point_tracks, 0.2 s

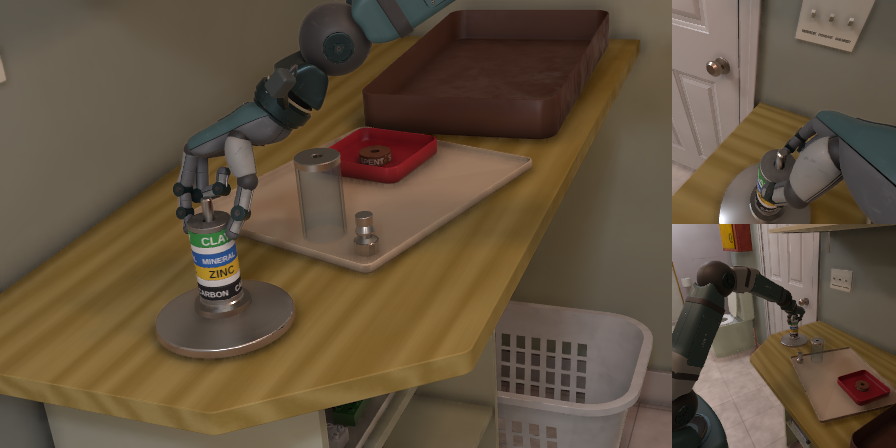R -135 -1 1087, -13 99 -1, -89 -11 45, 25, tips 15 18 124, 14 73 125, 7 44 63. Base. Camera 565, -10 -90 -42
0: (223.7, 111.6, 1.088)
1: (226.4, 224.8, 1.077)
2: (191.4, 220.0, 1.097)
3: (0.015, 0.018, 0.124)
4: (0.014, 0.073, 0.125)
5: (0.007, 0.044, 0.063)
base: (0.000, 0.000, 0.000)

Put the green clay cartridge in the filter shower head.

0: (223.6, 111.9, 1.089)
1: (226.9, 225.2, 1.077)
2: (190.8, 220.3, 1.098)
3: (0.015, 0.016, 0.124)
4: (0.015, 0.075, 0.125)
5: (0.007, 0.045, 0.063)
